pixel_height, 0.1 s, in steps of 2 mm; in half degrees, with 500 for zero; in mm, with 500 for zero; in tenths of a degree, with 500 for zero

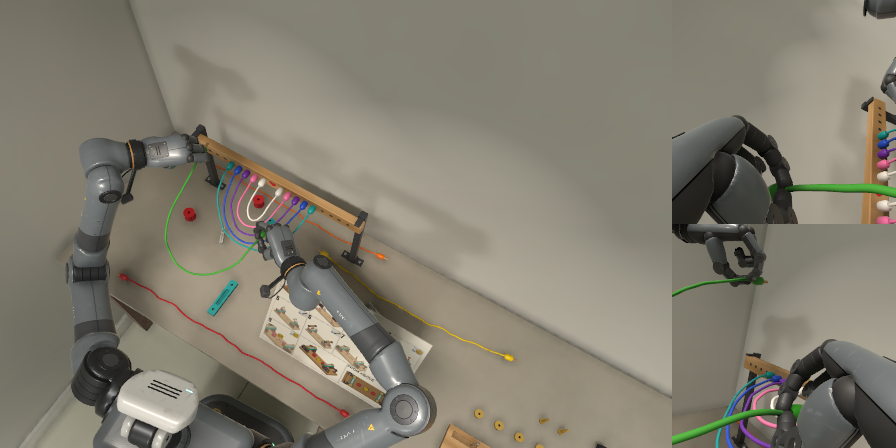R -117 1167 547, -57 70 44, -3 -55 83, 0, tips 17 38 107, 24 50 109, 6 45 63, -14 43 57. L -248 1001 671, 46 74 50, -86 52 2, 0, tips 17 -37 108, 24 -50 109, 6 -45 63, -14 -43 57. Base. Camera 1465, 6 89 45, 100 -7 0

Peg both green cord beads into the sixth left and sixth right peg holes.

R272232150508497484501t502513493i499487491m500500500r500500500 L206158208492507500501t501492496i499507496m500500500r500501500 B500500500
